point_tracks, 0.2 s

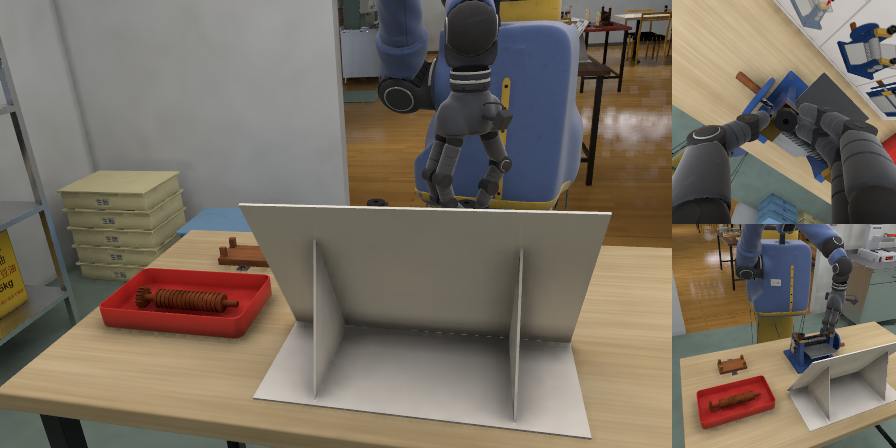R 215 -40 906, 7 93 37, -92 20 -34, 36, tips 0 -31 177, 15 29 178, -15 28 178. Camera 492, -7 -92 -38
0: (468.2, 125.3, 0.862)
1: (481.1, 195.2, 0.916)
2: (452.1, 201.7, 0.896)
3: (0.000, -0.031, 0.177)
4: (0.015, 0.029, 0.178)
5: (-0.015, 0.028, 0.178)

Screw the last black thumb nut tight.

0: (468.3, 125.5, 0.862)
1: (478.7, 195.9, 0.914)
2: (454.9, 201.2, 0.898)
3: (0.000, -0.026, 0.177)
4: (0.015, 0.023, 0.178)
5: (-0.015, 0.022, 0.178)
